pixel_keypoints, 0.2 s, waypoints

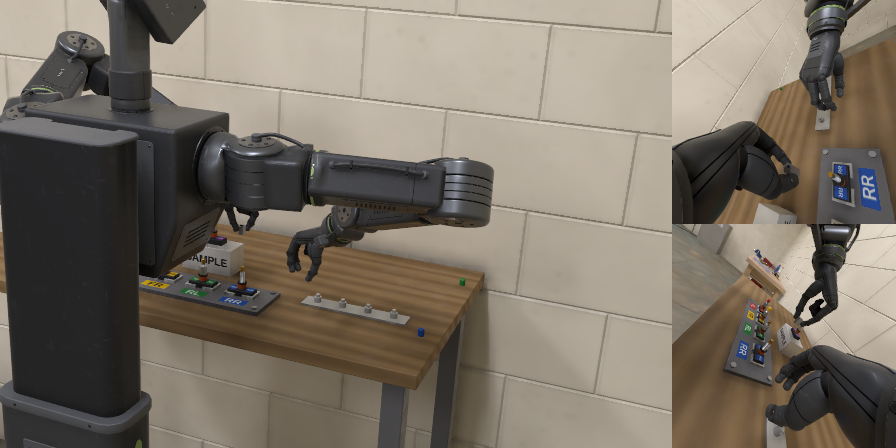R -65 92 1673, -20 87 45, -66 -45 59, 27, tips 13 20 104, 20 59 106, 5 59 105, -8 34 55, -18 33 50. L -189 4 1736, -7 95 32, -93 6 -36, 3, tips 13 -29 104, 14 -50 105, 6 -38 53, -8 -35 47, -18 -35 43. Base. Camera 1567, 5 -95 -31

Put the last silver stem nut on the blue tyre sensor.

R477488500474579499457559501t500500500i500500500m500500500r500501499l500501499 L408449493403536493411535493t502490496i501510496m500500500r500501500l500500500 B500500500
